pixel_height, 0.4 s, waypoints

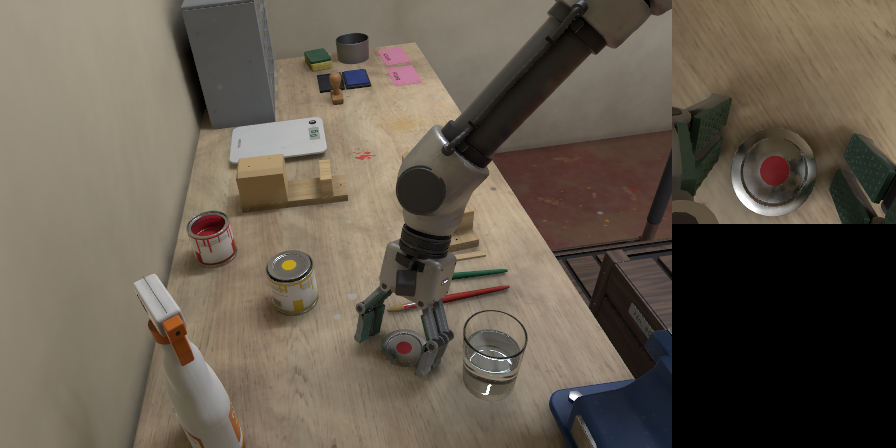R 33 588 462, -27 91 -33, -78 0 63, 87. Camera 608, -6 62 78, 100 9 0

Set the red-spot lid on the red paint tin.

R397346020500500501490
